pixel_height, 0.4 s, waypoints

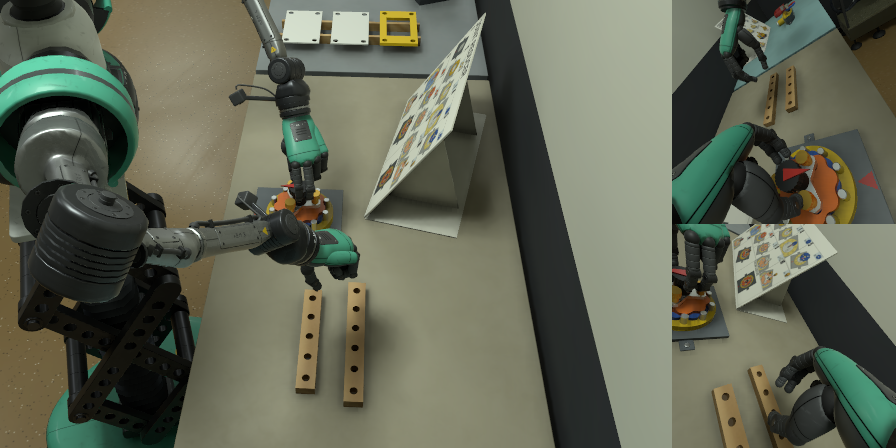R -13 922 773, 2 100 2, 79 -3 61, 30, tips 15 24 124, 23 69 125, 6 70 125, -10 40 66, -22 39 60. L -73 955 1034, 0 100 -3, -32 3 95, 46, tips 15 -16 124, 24 -78 125, 6 -77 125, -10 -39 64, -21 -39 59. Base. Camera 1051, 0 72 70, 100 0 0

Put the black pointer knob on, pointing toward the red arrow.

R327276129500500500499t500500500i500500500m500499500r500500500l501501500 L297174123500500500501t500500500i500500500m500499500r500499502l500500500 B500500500
